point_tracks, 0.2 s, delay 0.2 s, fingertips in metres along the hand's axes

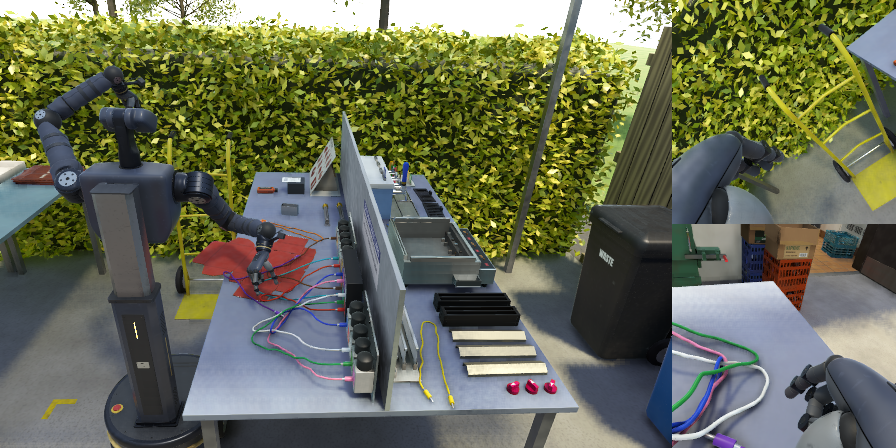R -266 241 1676, 32 93 15, -62 33 -71, 55, tips 15 -1 124, 15 93 125, 6 44 75, -10 40 66, -21 39 60. L -907 -481 1969, -4 89 45, 6 45 -89, 96, tips 15 12 123, 21 -106 124, 4 -106 125, -13 -107 122, -28 -104 102. Base. Camera 1081, 4 -89 -45
0: (254.7, 257.0, 1.658)
1: (272.7, 281.8, 1.703)
2: (258.4, 290.2, 1.650)
3 thumb: (0.015, -0.001, 0.124)
4 index: (0.015, 0.093, 0.125)
5 middle: (0.006, 0.044, 0.075)
6 ring: (-0.010, 0.040, 0.066)
7 little: (-0.021, 0.039, 0.060)
10: (128.8, 88.6, 1.915)
11: (128.8, 119.1, 1.917)
12: (137.9, 113.1, 2.021)
13 thumb: (0.015, 0.012, 0.123)
14 index: (0.021, -0.106, 0.124)
15 middle: (0.004, -0.106, 0.125)
16 ring: (-0.013, -0.107, 0.122)
17 little: (-0.028, -0.104, 0.102)
base: (0.000, 0.000, 0.000)

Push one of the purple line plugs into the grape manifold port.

0: (256.7, 261.0, 1.661)
1: (273.3, 287.0, 1.690)
2: (264.2, 292.5, 1.656)
3 thumb: (0.015, 0.019, 0.124)
4 index: (0.015, 0.074, 0.125)
7 little: (-0.021, 0.039, 0.059)
10: (128.8, 88.6, 1.915)
11: (128.8, 119.2, 1.917)
12: (137.8, 113.1, 2.021)
